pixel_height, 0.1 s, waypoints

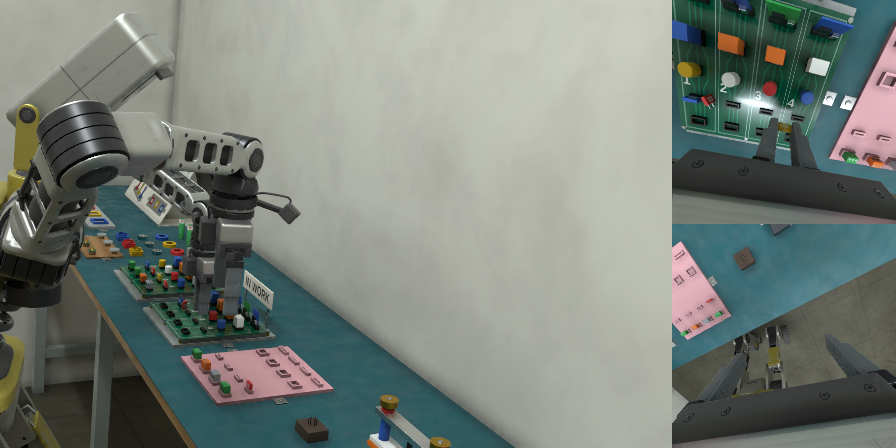R -118 411 1172, 0 100 0, 26 0 -97, 110. L -218 630 1683, 0 100 -1, 48 -1 -88, 18. Base. Camera 695, 3 24 97, 99 -12 0

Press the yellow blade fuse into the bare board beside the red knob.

R224292283 L196307053501500501482 B500500500
